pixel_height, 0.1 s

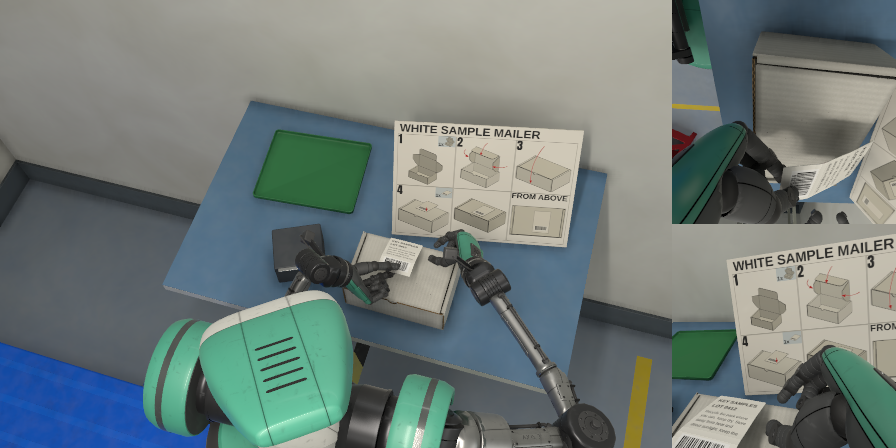R 71 1554 851, -64 71 29, 39 -2 92, 9, tips 15 29 124, 15 64 125, 7 43 74, -10 40 66, -21 39 60. L -23 1563 813, 91 19 36, 9 -96 27, 0, tips 15 -39 124, 17 -51 125, 7 -45 65, -10 -42 58, -22 -41 53. Base. Camera 1716, -8 85 51, 100 10 0

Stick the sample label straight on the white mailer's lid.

R435250162500500500501t500500500i499500500m500500500r500500499l500500500 L393269153499500500501t500494498i501505498m500500501r500500500l501500500 B500500500
